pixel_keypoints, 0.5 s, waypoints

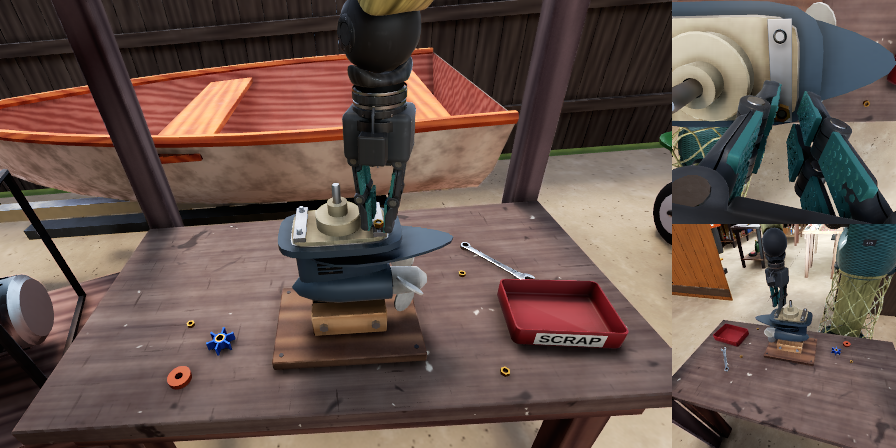R 62 -17 528, 7 82 57, 96 11 -27, 18. Base. Camera 553, -7 -82 -56

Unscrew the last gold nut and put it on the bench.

R542359501539470520546492480 B500500500
